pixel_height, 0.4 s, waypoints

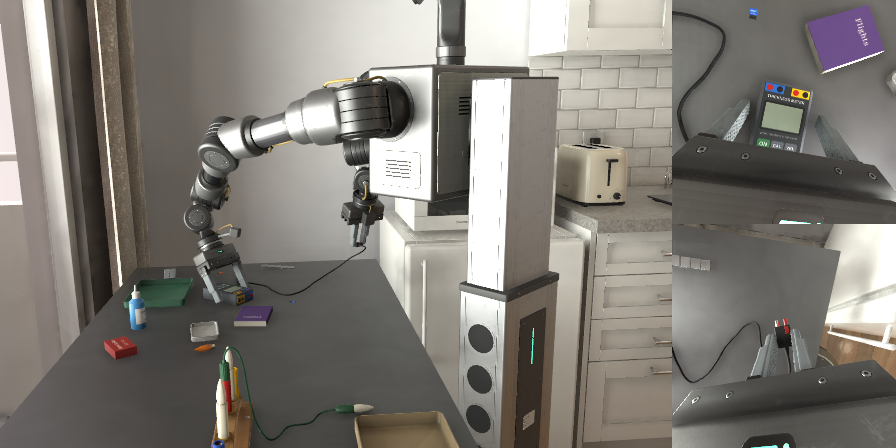R 56 416 1752, -13 93 35, 89 -4 45, 21. L -276 501 1551, 41 87 -28, -56 0 -83, 92. Base. Camera 523, 0 21 98, 100 2 0

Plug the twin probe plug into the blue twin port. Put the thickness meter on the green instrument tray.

R357239107500500500479 L231292021500499501460 B500500500
